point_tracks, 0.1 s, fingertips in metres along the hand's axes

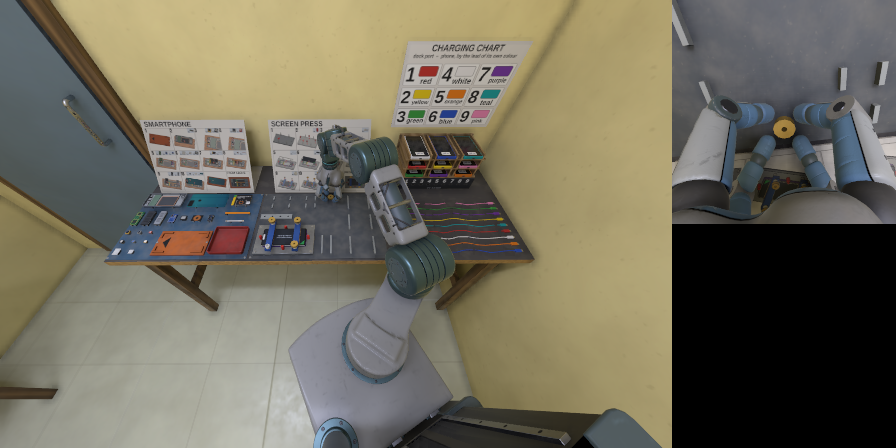R -23 -125 982, 0 62 79, -60 -63 49, 37, tips 0 -28 157, 28 0 157, 0 28 158, -28 0 157. Base. Head -27 52. Camera 716, 0 -62 -79
0: (329.2, 172.8, 0.888)
1: (333.6, 198.3, 0.968)
2: (325.9, 191.0, 0.996)
3 thumb: (0.000, -0.028, 0.157)
4 index: (0.028, 0.000, 0.157)
5 middle: (0.000, 0.028, 0.158)
6 ring: (-0.028, 0.000, 0.157)
base: (0.000, 0.000, 0.000)
head: (-0.463, 0.907)

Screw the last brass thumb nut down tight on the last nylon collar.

0: (329.2, 172.7, 0.887)
1: (333.2, 197.8, 0.969)
2: (326.3, 191.3, 0.994)
3 thumb: (0.000, -0.023, 0.157)
4 index: (0.024, 0.000, 0.157)
5 middle: (0.000, 0.023, 0.158)
6 ring: (-0.023, 0.000, 0.157)
